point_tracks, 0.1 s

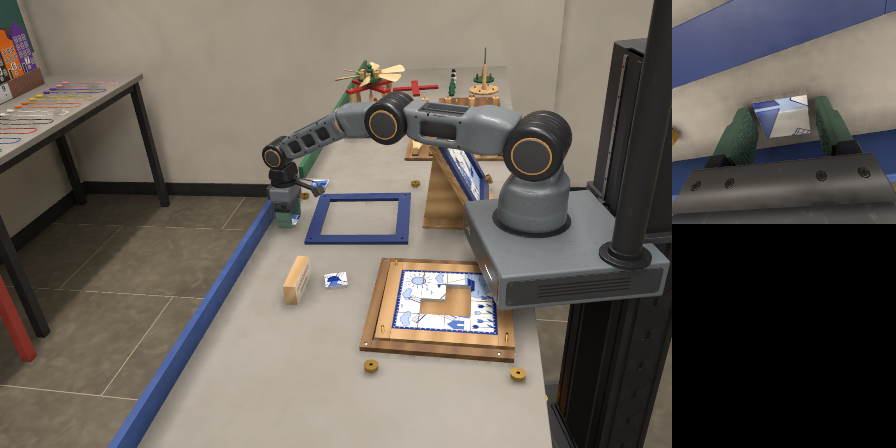R -126 -20 1575, 9 86 50, -26 51 -82, 62. Base. Camera 775, -9 -86 -50
0: (282.7, 175.9, 1.515)
1: (293.4, 208.4, 1.609)
2: (283.5, 223.4, 1.542)
base: (0.000, 0.000, 0.000)

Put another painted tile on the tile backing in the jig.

0: (282.6, 176.0, 1.515)
1: (292.9, 209.1, 1.606)
2: (283.8, 222.9, 1.545)
